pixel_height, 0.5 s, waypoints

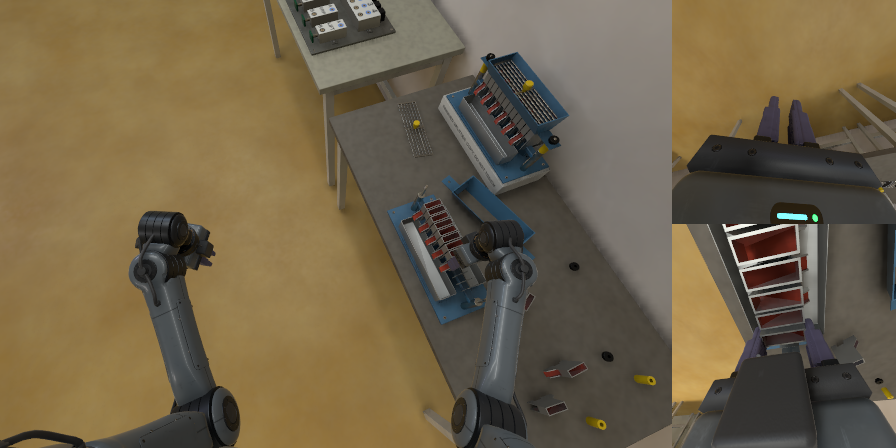R 351 822 209, 0 100 0, 93 0 36, 54. L -332 760 202, 0 100 0, 17 0 99, 17. Base. Camera 966, 0 93 36, 100 0 0

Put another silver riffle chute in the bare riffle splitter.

R461261136500500500510 L206257206 B500500500
